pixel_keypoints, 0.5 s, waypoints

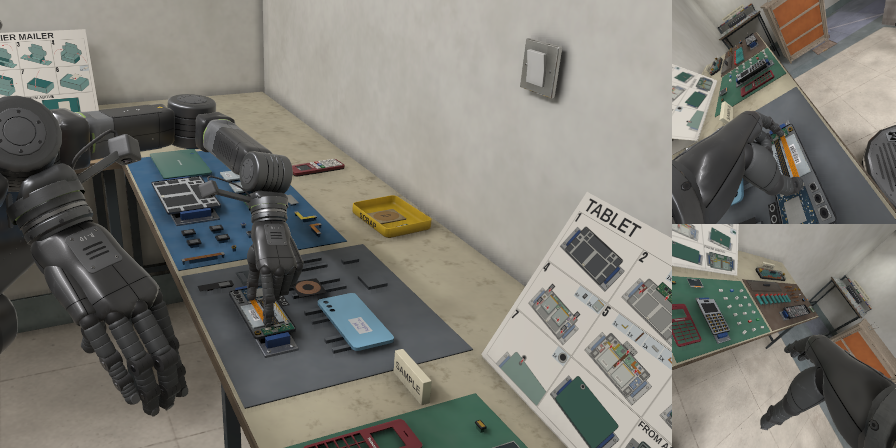R -192 130 650, -3 91 42, 81 26 -52, 96, tips 15 -12 123, 21 106 124, 4 106 125, -13 107 122, -28 104 102. L -126 134 1154, -18 92 33, -40 -38 84, 49, tips 15 -4 125, 15 -91 125, 7 -45 63, -10 -43 56, -22 -42 51. Base. Camera 647, 2 -91 -42

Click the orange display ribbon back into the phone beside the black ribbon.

R280535500 L434528503418616498428639509t501483499i501517500m500500500r500500500l501501501 B500500500
